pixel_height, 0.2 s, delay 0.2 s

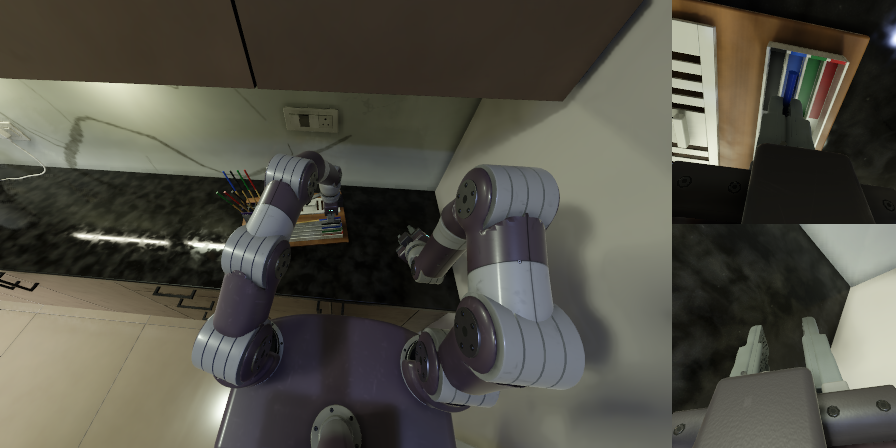R 234 619 405, 8 58 81, 62 -67 41, 34. L -22 704 539, -1 100 1, 10 1 -100, 5. Base. Head 5 54. Camera 944, 0 81 59, 100 0 0

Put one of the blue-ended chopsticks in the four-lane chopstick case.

R406233324 L329218233500500500495 B500500500
